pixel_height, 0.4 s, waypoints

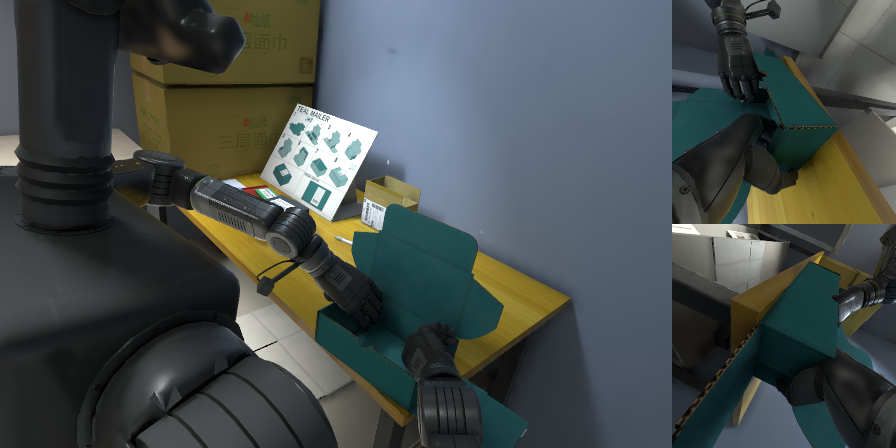R 240 499 558, 70 32 64, -68 3 73, 0, tips 14 43 123, 22 55 126, 6 53 126, -11 43 119, -28 49 109. L 89 523 675, 34 84 43, -74 -4 67, 39, tips 15 -21 124, 21 -78 125, 4 -72 125, -13 -72 122, -28 -75 109. Base. Camera 549, 4 43 90, 100 -10 0

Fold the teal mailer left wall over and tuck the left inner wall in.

R445357041502500497500t505533480i497479490m498489493r500500500l500501500 L355313025517500484469t503473493i499516498m500508498r500501500l500504500 B500500499
